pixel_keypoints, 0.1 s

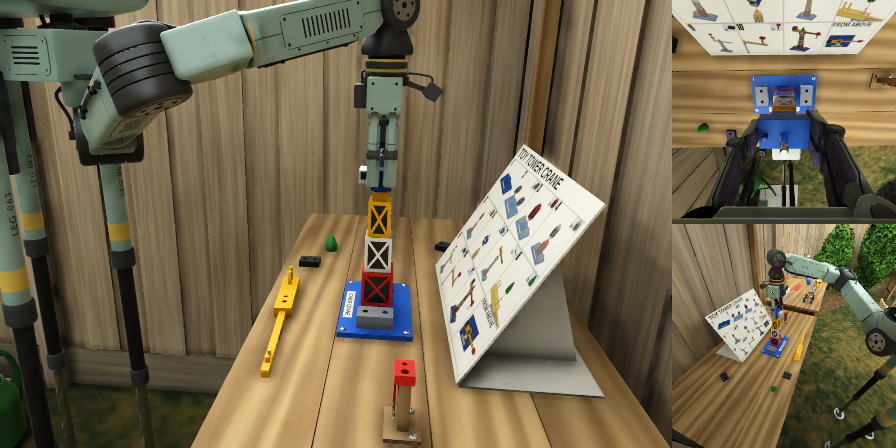R 74 -85 853, -1 95 31, -12 31 -94, 54. Base. Camera 1173, 1 -95 -31

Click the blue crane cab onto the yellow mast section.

R548316504546423499544437508 B500500500
